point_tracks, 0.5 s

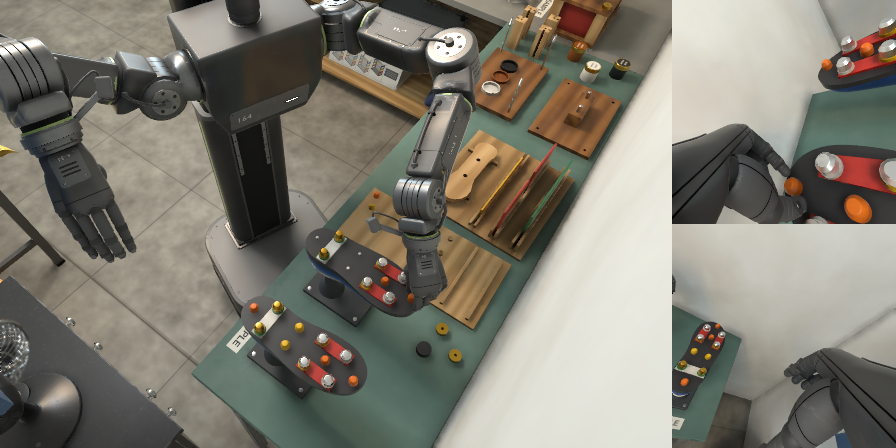R -293 -5 645, -2 55 83, 52 71 -46, 81, tips 13 -10 103, 18 89 104, 3 90 105, -11 90 102, -24 88 86. L 143 135 899, -1 56 83, -20 -82 54, 14, tips 13 -21 105, 12 -58 106, 6 -37 57, -8 -35 51, -18 -34 46. Base. Camera 1015, 2 -55 -83
0: (74.7, 159.8, 0.545)
1: (102.3, 193.5, 0.668)
2: (126.0, 247.5, 0.621)
3: (0.013, -0.010, 0.103)
4: (0.018, 0.089, 0.104)
5: (0.003, 0.090, 0.105)
6: (-0.011, 0.090, 0.102)
7: (-0.024, 0.088, 0.086)
10: (422.9, 264.8, 0.800)
11: (409.5, 288.0, 0.909)
12: (414.9, 304.5, 0.890)
13: (0.013, -0.021, 0.105)
14: (0.012, -0.058, 0.106)
15: (0.006, -0.037, 0.057)
16: (-0.008, -0.035, 0.051)
17: (-0.018, -0.034, 0.046)
base: (0.000, 0.000, 0.000)

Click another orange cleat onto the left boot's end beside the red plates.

0: (74.7, 159.7, 0.545)
1: (102.3, 193.4, 0.668)
2: (126.0, 247.5, 0.621)
10: (423.8, 261.5, 0.790)
11: (410.9, 287.4, 0.897)
12: (414.9, 299.8, 0.883)
13: (0.013, -0.027, 0.105)
14: (0.013, -0.052, 0.106)
15: (0.005, -0.037, 0.062)
16: (-0.008, -0.034, 0.055)
17: (-0.017, -0.033, 0.050)
base: (0.000, 0.000, 0.001)
